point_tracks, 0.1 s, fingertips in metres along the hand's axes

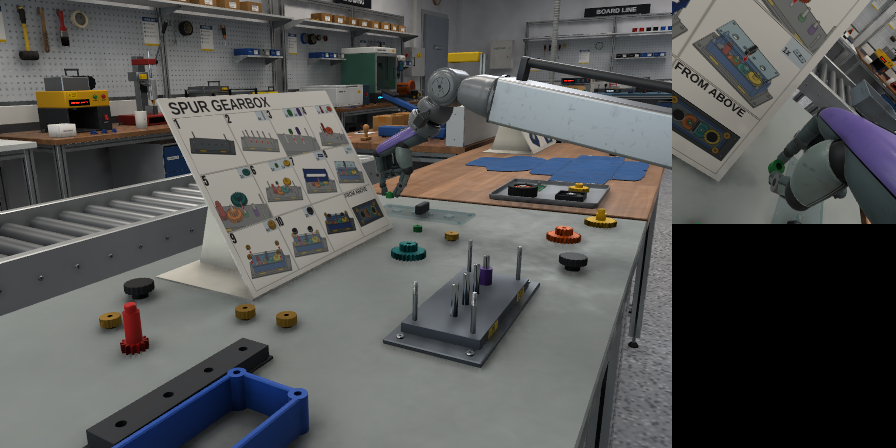R 112 -68 1122, 2 97 26, -83 -13 54, 0, tips 15 37 121, 16 63 122, 7 33 78, -8 29 72, -16 30 62. Base. Camera 1137, -2 -97 -25
0: (391.2, 129.3, 1.091)
1: (395.0, 189.9, 1.117)
2: (386.2, 188.9, 1.128)
3 thumb: (0.015, 0.037, 0.121)
4 index: (0.016, 0.063, 0.122)
5 middle: (0.007, 0.033, 0.078)
6 ring: (-0.008, 0.029, 0.072)
7 little: (-0.016, 0.030, 0.062)
base: (0.000, 0.000, 0.000)

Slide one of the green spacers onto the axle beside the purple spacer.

0: (408.6, 121.5, 1.046)
1: (412.4, 184.9, 1.071)
2: (403.0, 183.9, 1.081)
3 thumb: (0.017, 0.047, 0.118)
4 index: (0.017, 0.053, 0.120)
5 middle: (0.007, 0.032, 0.074)
6 ring: (-0.008, 0.028, 0.068)
7 little: (-0.016, 0.030, 0.060)
